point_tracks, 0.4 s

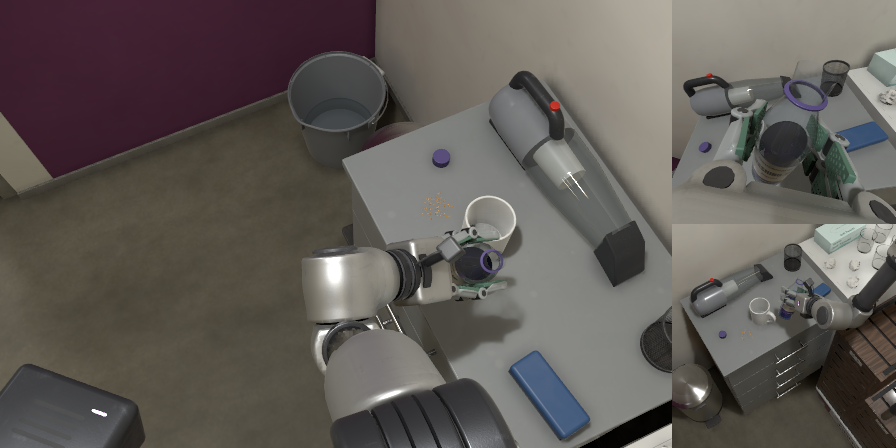R 198 52 967, 79 -7 60, 14 99 -7, 54. Camera 1097, -4 -44 -90
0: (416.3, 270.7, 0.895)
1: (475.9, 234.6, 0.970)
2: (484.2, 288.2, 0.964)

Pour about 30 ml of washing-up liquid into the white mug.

0: (424.8, 212.1, 0.932)
1: (477.9, 174.5, 1.007)
2: (478.9, 224.3, 1.019)
